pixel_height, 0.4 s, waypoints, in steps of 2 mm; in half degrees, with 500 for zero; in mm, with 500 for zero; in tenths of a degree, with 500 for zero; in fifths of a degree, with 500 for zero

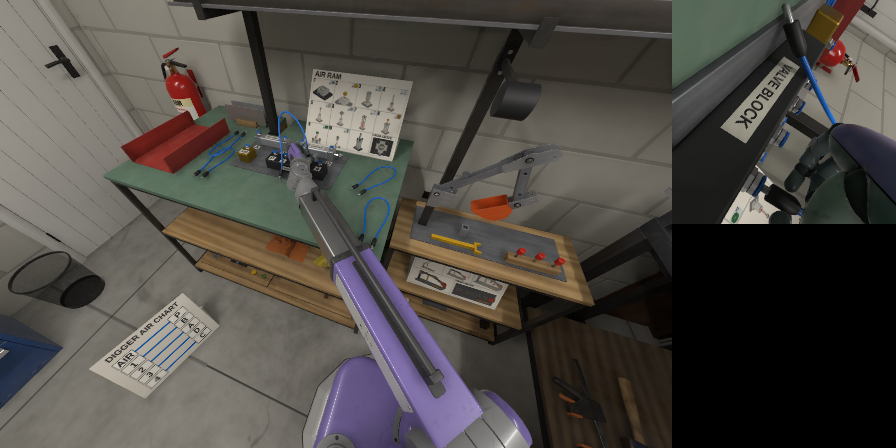R -102 487 772, 53 15 84, -84 -1 54, 5, tips 18 31 104, 18 66 105, 6 35 85, -8 31 77, -18 32 70. Base. Head 20 50. Camera 1394, 0 77 64, 100 0 0

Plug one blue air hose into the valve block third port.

R308151453499500499497t500503500i501496499m500501502r500500501l501500500 B500500500
